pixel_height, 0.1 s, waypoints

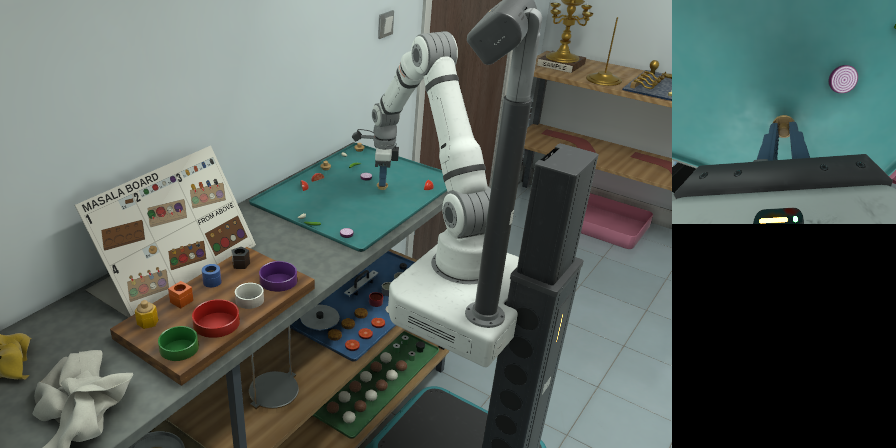R 154 997 1911, 0 100 0, 12 0 99, 15. Base. Camera 1043, 0 52 86, 100 -1 0

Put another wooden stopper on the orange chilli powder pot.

R372178073500499500494 B500500500
